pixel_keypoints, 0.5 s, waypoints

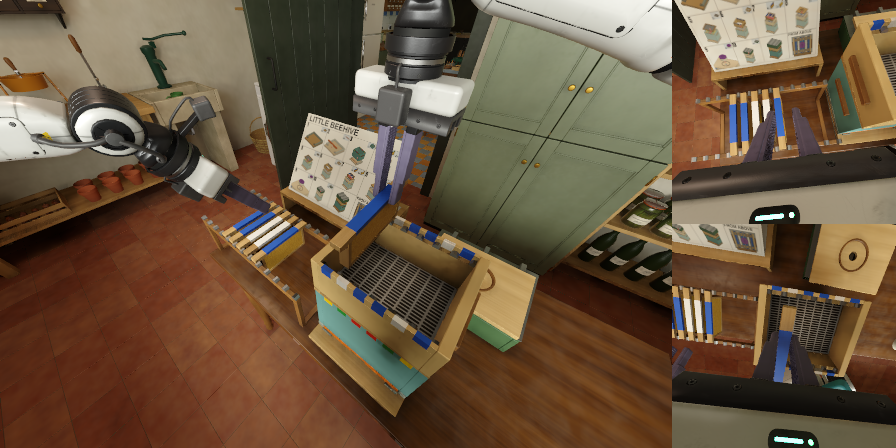R 86 -53 372, -1 71 70, 77 45 -45, 19. L -171 -45 492, 37 29 88, 77 44 -46, 28. Base. Camera 649, 0 -72 -70

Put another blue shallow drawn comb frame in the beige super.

R686399338631507365646517385 L394506746433529704424518691
